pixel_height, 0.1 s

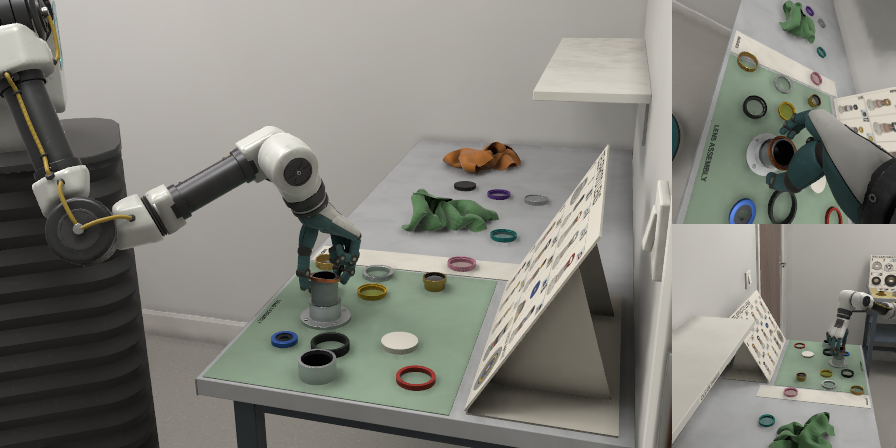R -38 532 1195, -10 98 -14, 69 17 70, 64, tips 15 7 124, 24 86 125, 6 86 125, -10 40 66, -22 39 59. Base. Camera 604, -1 34 94, 100 3 0

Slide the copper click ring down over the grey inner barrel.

R323273079495500504501t500500500i500500500m500500500r500500500l500500500 B500500500
